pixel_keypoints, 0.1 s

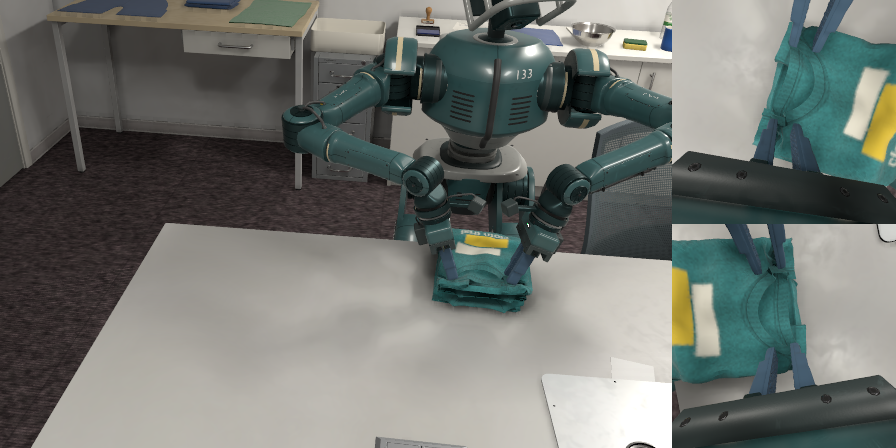R 227 90 1345, 32 86 41, -6 45 -89, 19. L 347 99 1335, -37 82 43, 7 -44 89, 19. Base. Camera 1559, 3 -86 -51

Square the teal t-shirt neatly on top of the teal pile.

R598489501612559499614572503 L705498501673566499676579504 B500500500
